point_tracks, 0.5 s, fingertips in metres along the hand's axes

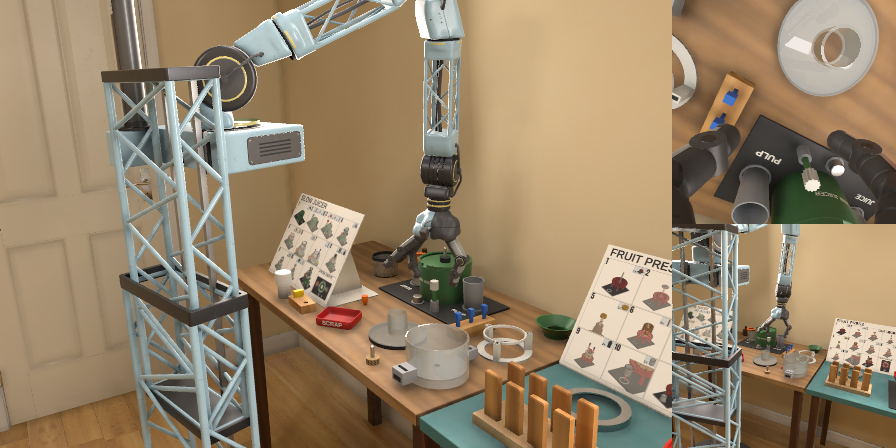R 259 130 1599, 0 96 28, -84 -16 52, 79, tips 0 -52 176, 30 125 157, 0 50 179, -30 122 159. Camera 707, -5 -97 -25
0: (436.3, 229.0, 1.565)
1: (451.9, 276.7, 1.574)
2: (416.9, 269.2, 1.625)
3 thumb: (0.000, -0.052, 0.176)
4 index: (0.030, 0.125, 0.157)
5 middle: (0.000, 0.050, 0.179)
6 ring: (-0.030, 0.122, 0.159)

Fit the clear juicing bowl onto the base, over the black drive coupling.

0: (436.1, 244.6, 1.419)
1: (457.9, 301.7, 1.396)
2: (414.2, 284.7, 1.505)
3 thumb: (0.000, -0.075, 0.175)
5 middle: (0.000, 0.073, 0.178)
6 ring: (-0.030, 0.125, 0.157)
